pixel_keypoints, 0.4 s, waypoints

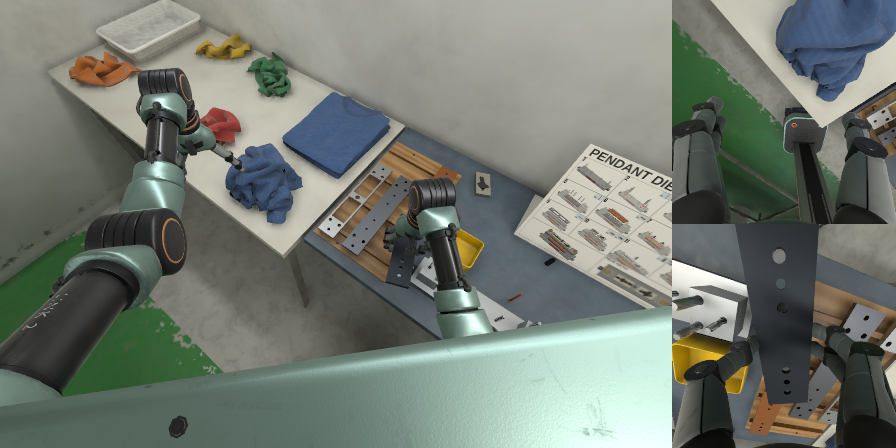R 181 63 775, -1 50 87, -96 -26 13, 52, tips 0 -34 145, 12 34 147, -12 35 147. L -318 -135 758, 0 50 86, 99 -12 7, 126, tips 0 75 145, 12 -74 147, -12 -74 147. Base. Camera 807, 0 -50 -87

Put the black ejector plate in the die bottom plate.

R626507363617543392594547372t500532489i500474493m500474493 L357367500405416500348425500 B500500500
